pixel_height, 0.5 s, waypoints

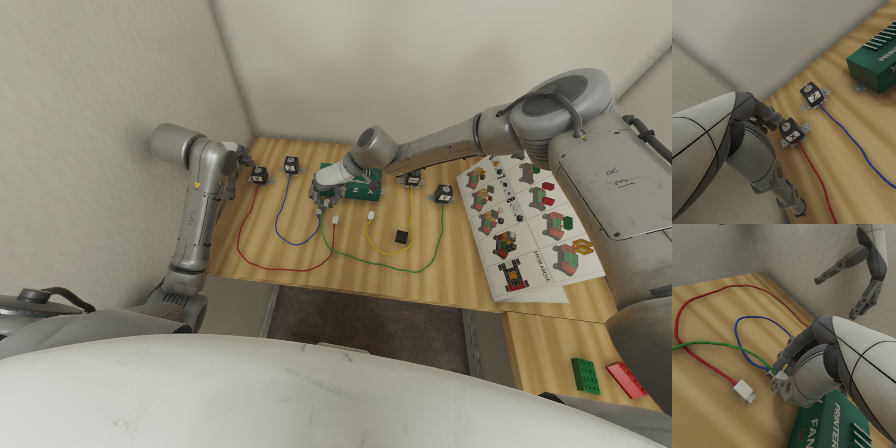R -27 613 450, -7 100 -2, -100 -7 -5, 9, tips 17 39 133, 26 64 135, 6 65 135, -11 47 60. L -262 542 485, 0 100 0, -17 0 -99, 104, tips 9 10 133, 25 -112 135, 6 -113 135, -11 -113 131. Camera 663, 0 85 53, 100 0 0

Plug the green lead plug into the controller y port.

R325196040501502501491t502523491i497488496m500487495r500500500 L241178121
